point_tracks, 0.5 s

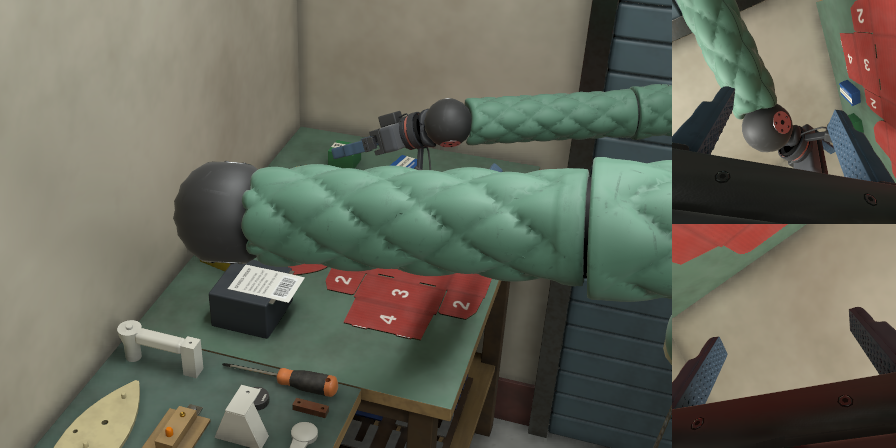R 34 -149 1901, -82 17 54, -50 23 -84, 107. L 241 -59 1665, 32 -35 88, -58 66 47, 82. Camera 1902, 0 -84 -55
0: (405.9, 132.6, 1.837)
1: (367.9, 141.1, 1.954)
2: (336.4, 152.0, 1.848)
10: (461.8, 212.1, 1.559)
11: (457.5, 208.4, 1.689)
12: (496.5, 167.8, 1.640)

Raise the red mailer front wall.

0: (405.3, 131.4, 1.816)
1: (386.4, 151.9, 1.946)
2: (338.6, 150.3, 1.862)
10: (495.1, 241.2, 1.585)
11: (476.6, 231.6, 1.712)
12: (503.5, 191.2, 1.677)
